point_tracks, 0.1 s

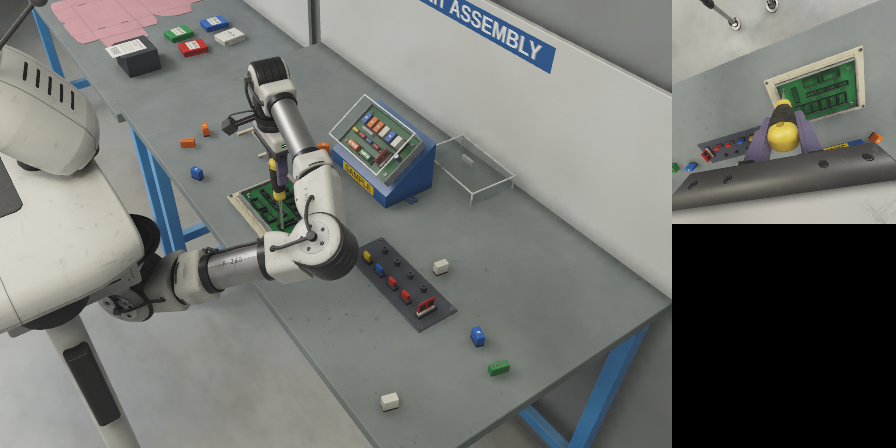R -118 -103 1362, 2 74 67, -46 -59 66, 31. Base. Camera 1044, -1 -73 -68
0: (272.5, 123.7, 1.281)
1: (282.5, 179.8, 1.345)
2: (272.5, 166.2, 1.379)
base: (0.000, 0.000, 0.000)

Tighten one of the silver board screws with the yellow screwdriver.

0: (272.0, 125.6, 1.284)
1: (285.3, 177.8, 1.356)
2: (268.9, 171.2, 1.373)
